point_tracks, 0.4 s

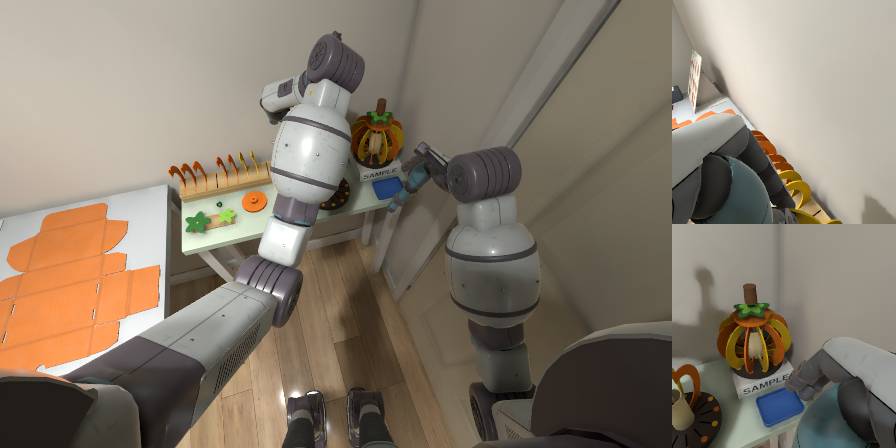R 164 -94 691, -47 37 80, 41 -72 56, 119, tips 21 -14 152, 30 130 154, 6 130 155. L -128 -272 733, -5 19 98, 100 2 5, 0, tips 21 -49 153, 25 -66 155, 9 -55 79. Base. Camera 758, 0 -51 -86
0: (437.9, 158.5, 0.595)
1: (392.9, 204.3, 0.652)
2: (408.2, 168.3, 0.730)
3: (0.021, -0.014, 0.152)
4: (0.030, 0.130, 0.154)
5: (0.006, 0.130, 0.155)
10: (280.2, 89.6, 0.615)
11: (290.4, 119.8, 0.734)
12: (282.8, 119.6, 0.733)
13: (0.021, -0.049, 0.153)
14: (0.025, -0.066, 0.155)
15: (0.009, -0.055, 0.079)
base: (0.000, 0.000, 0.000)

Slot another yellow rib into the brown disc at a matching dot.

0: (437.8, 158.3, 0.595)
1: (392.8, 204.2, 0.652)
2: (408.1, 168.2, 0.730)
10: (324.5, 78.8, 0.614)
11: (332.2, 112.5, 0.730)
12: (325.0, 110.6, 0.732)
13: (0.023, -0.065, 0.147)
14: (0.028, -0.050, 0.149)
